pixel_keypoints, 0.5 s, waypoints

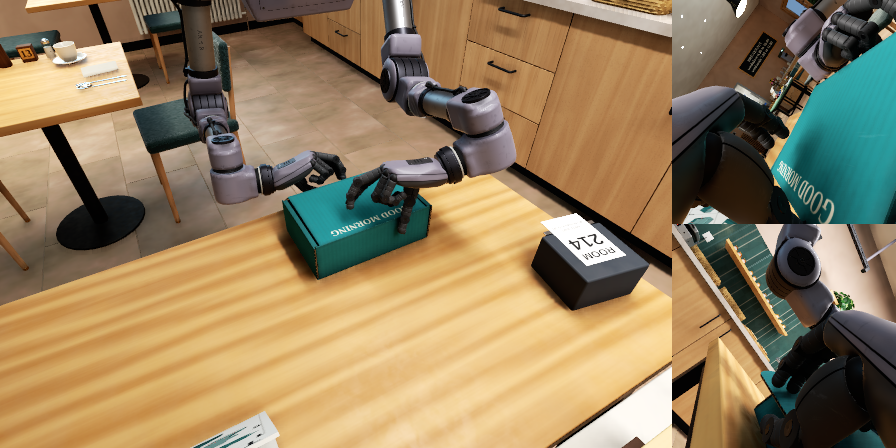R -5 -89 904, 82 43 38, 52 -83 -18, 28, tips 16 27 123, 22 67 124, 5 71 124, -11 40 63, -27 38 57. L 74 -19 739, -47 82 31, 88 44 18, 93, tips 14 9 124, 25 -99 126, 5 -99 126, -11 -40 66, -27 -38 59. Base. Camera 567, -4 -75 -66

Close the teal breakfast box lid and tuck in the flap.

R450370453495428441505402442t500500501i500501501m500499501r500501497l500501496 L575387491563492490516455493t503493501i500500500m500500500r500500500l500500499 B500500500
